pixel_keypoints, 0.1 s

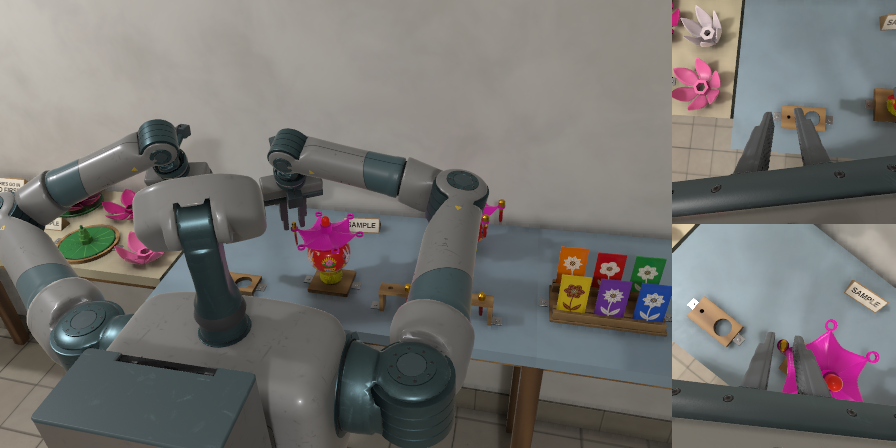R -99 -5 1376, -3 54 84, 97 -20 16, 26. L -313 -24 1354, 11 51 85, 99 -3 -11, 30. Base. Camera 928, -8 -83 -56

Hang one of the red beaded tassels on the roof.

R455448495445496495467489496 L347439500 B500500500
